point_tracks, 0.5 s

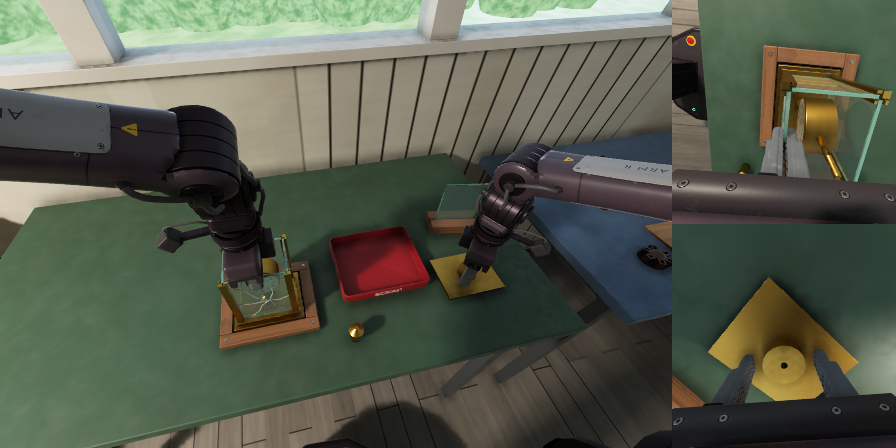R 306 104 681, 0 67 74, -49 64 -59, 64. L -139 99 514, 0 68 74, -22 -72 66, 2. Base. Head -8 48. Camera 602, 0 -67 -74
0: (487.4, 234.5, 0.592)
1: (471.5, 255.0, 0.705)
2: (463.2, 281.9, 0.656)
10: (238.8, 235.3, 0.425)
11: (255.1, 274.3, 0.521)
12: (255.5, 285.1, 0.507)
base: (0.000, 0.000, 0.000)
head: (-0.142, 0.829)

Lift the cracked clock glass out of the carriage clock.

0: (487.0, 235.0, 0.591)
1: (471.1, 255.4, 0.704)
2: (462.8, 282.3, 0.655)
10: (238.7, 235.8, 0.425)
11: (255.0, 274.1, 0.522)
12: (255.5, 285.4, 0.507)
head: (-0.140, 0.830)
